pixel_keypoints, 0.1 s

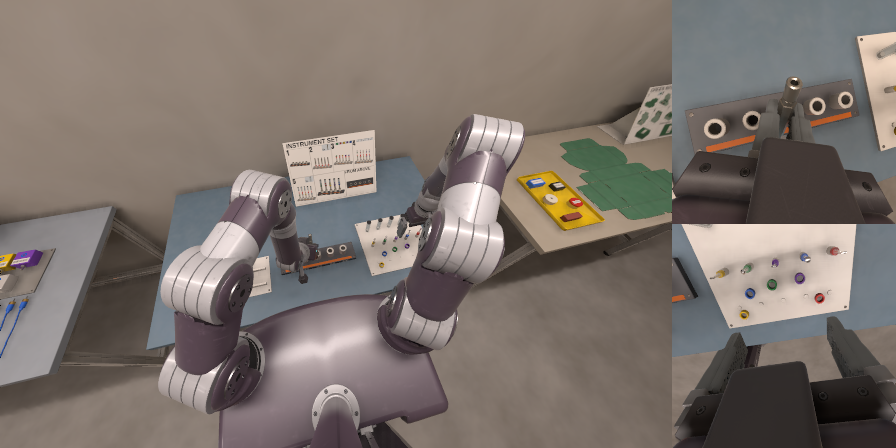R 281 23 815, 0 55 84, 97 -20 13, 94. L -97 87 858, 16 -5 99, 99 7 -15, 15. Base. Camera 886, 0 -54 -84

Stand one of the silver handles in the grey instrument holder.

R586478500 L474543510486529506482528504 B500500500
